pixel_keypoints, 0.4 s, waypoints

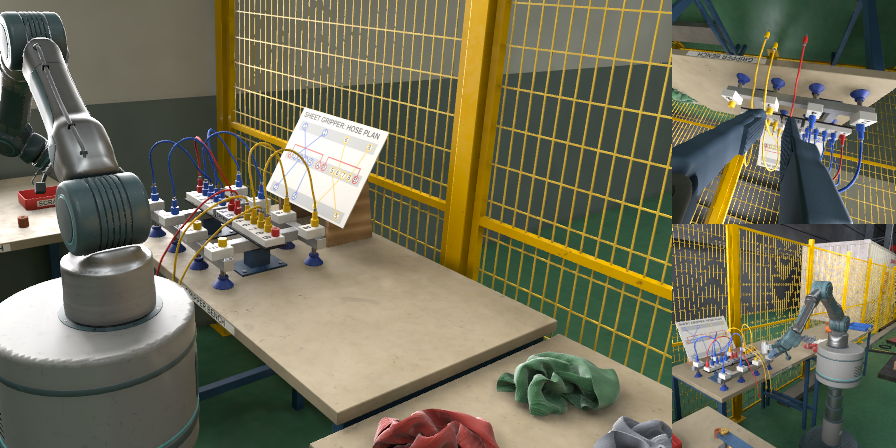R -581 -79 1690, 70 51 50, -37 -34 87, 24. Base. Camera 1599, 4 -94 -34

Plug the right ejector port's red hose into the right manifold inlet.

R229412503271456503270448503 B558514499
